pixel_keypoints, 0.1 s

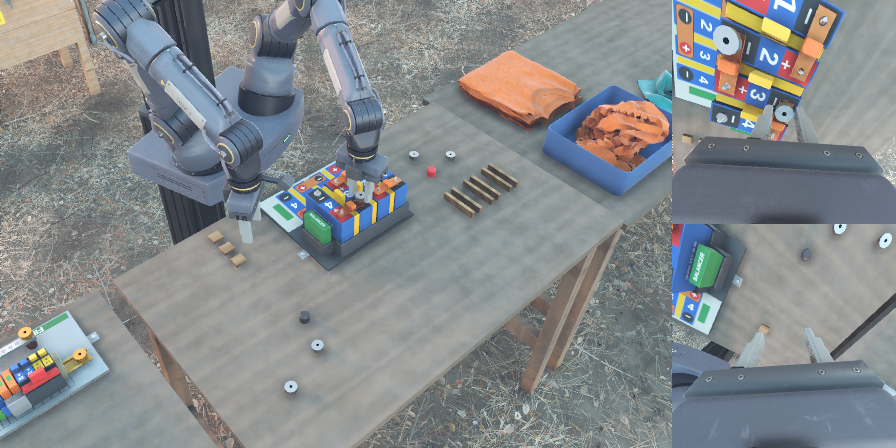R -177 4 1378, 1 69 72, -17 71 -68, 57. L 58 -72 1538, 0 69 72, 84 39 -38, 32. Base. Camera 1213, 0 -69 -72

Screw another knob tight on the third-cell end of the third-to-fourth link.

R409439500 L525394500527455504520451496 B500500500
